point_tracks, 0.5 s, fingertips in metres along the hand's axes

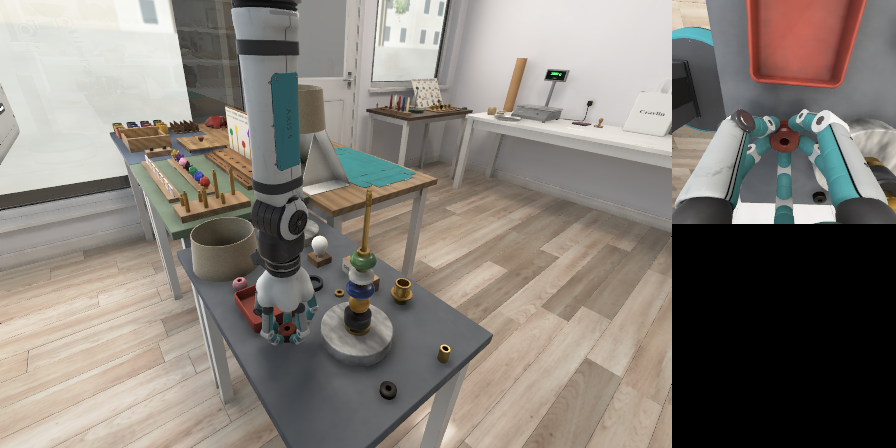R -96 207 621, -3 88 48, 98 13 -18, 30, tips 0 -22 146, 22 -7 146, 14 19 146, -13 19 146, -21 -6 147. Base. Camera 528, 4 -88 -48
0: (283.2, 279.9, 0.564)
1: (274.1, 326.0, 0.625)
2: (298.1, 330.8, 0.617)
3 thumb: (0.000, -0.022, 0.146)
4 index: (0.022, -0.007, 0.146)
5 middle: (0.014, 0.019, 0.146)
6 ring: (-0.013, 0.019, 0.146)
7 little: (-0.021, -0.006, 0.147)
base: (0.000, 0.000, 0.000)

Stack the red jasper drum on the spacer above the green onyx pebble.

0: (297.8, 214.5, 0.523)
1: (290.2, 271.2, 0.584)
2: (308.3, 274.6, 0.577)
3 thumb: (0.000, -0.014, 0.143)
4 index: (0.009, -0.003, 0.140)
5 middle: (0.008, 0.010, 0.141)
6 ring: (-0.007, 0.010, 0.141)
7 little: (-0.010, -0.003, 0.141)
